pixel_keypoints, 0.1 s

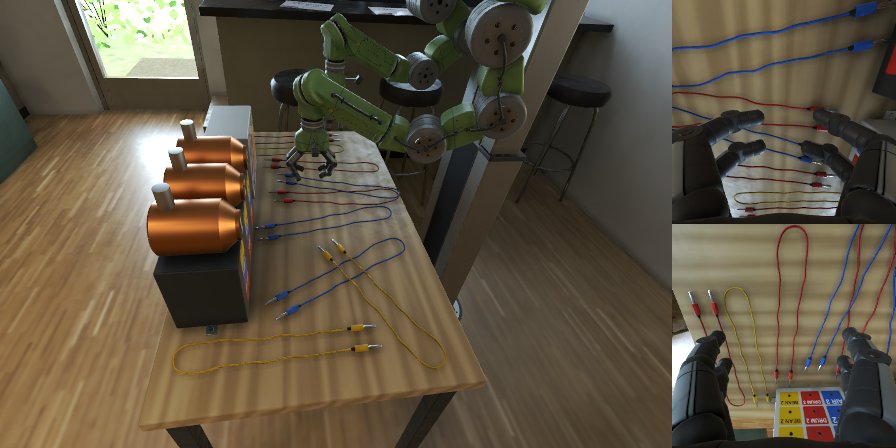R -13 -359 1143, -6 75 66, 13 66 -74, 126, tips 18 -74 147, 18 74 147, -18 74 147, -18 -74 147. L -72 -144 1002, -6 74 67, -99 5 -14, 50, tips 18 38 140, 18 -28 131, -18 -28 131, -18 27 131. Base. Camera 672, 6 -75 -66

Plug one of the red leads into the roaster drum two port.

R497284500 L470374519461431512478425523t500489491i500503500m500503500r500497500 B500500500
